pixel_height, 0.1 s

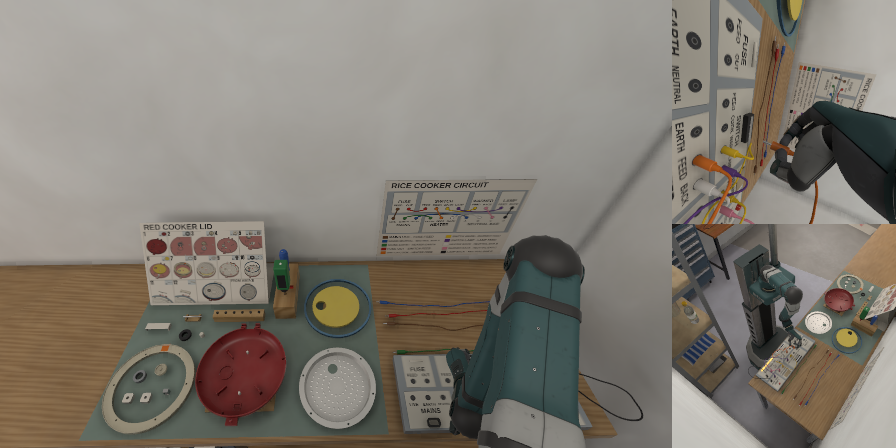R 372 838 378, 74 59 32, -39 0 92, 0, tips 17 34 107, 19 54 109, 7 45 63. Base. Camera 959, 0 66 75, 100 0 0

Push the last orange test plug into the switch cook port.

R470367095500500499499t502521487i505479483m500500500 B500500500
